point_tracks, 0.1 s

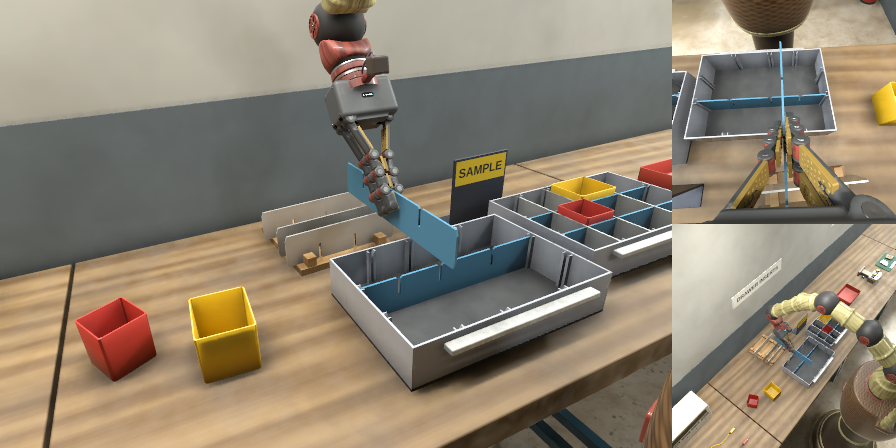R 77 -34 631, 27 95 -13, -91 21 -35, 3. Camera 369, -5 -90 -43
0: (365.7, 121.2, 0.646)
1: (396.0, 197.7, 0.635)
2: (382.3, 200.7, 0.627)

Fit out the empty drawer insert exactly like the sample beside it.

0: (366.3, 124.0, 0.628)
1: (403.3, 200.5, 0.623)
2: (392.5, 204.1, 0.613)
